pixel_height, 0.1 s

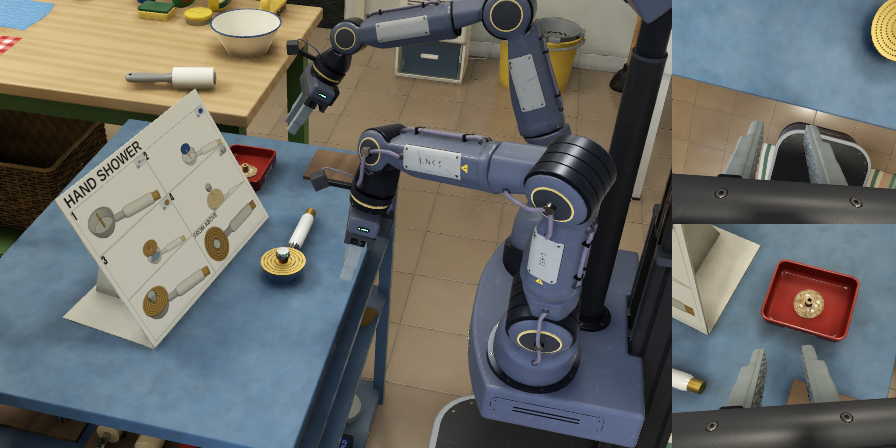R -81 884 1574, -53 85 -6, -13 0 99, 32. L 31 888 1106, -24 97 -7, 10 10 99, 36. Base. Camera 1030, 1 59 81, 100 -1 0

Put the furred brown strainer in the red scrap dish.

done
